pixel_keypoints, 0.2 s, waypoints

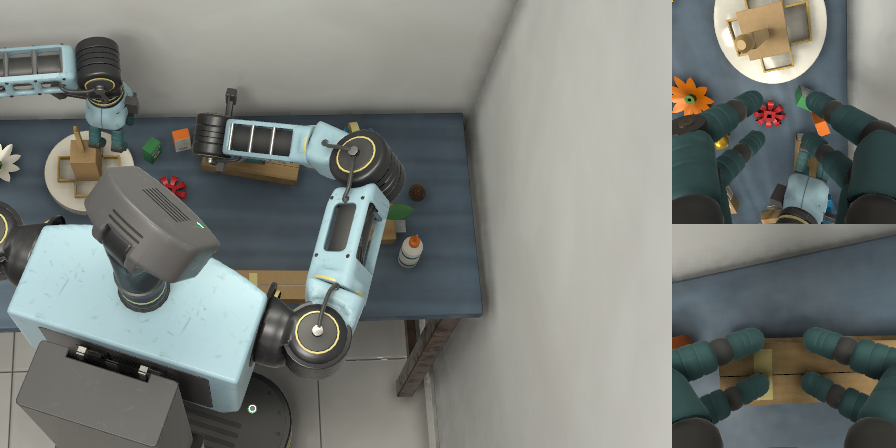R -187 -143 2037, 5 0 100, 99 15 -5, 24, tips 19 -20 109, 19 20 109, -19 20 109, -19 -19 107. L -371 -158 1877, -7 36 93, 16 -92 36, 31, tips 19 24 131, 19 -23 131, -19 -24 131, -19 23 131. Base. Camera 2667, 7 -36 -93

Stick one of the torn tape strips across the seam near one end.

R389370499389376499409380499t500500500i500500500m500500500r500498502 L272309500284339500277379500t500500500i500500500m500500500r500500500 B500500500
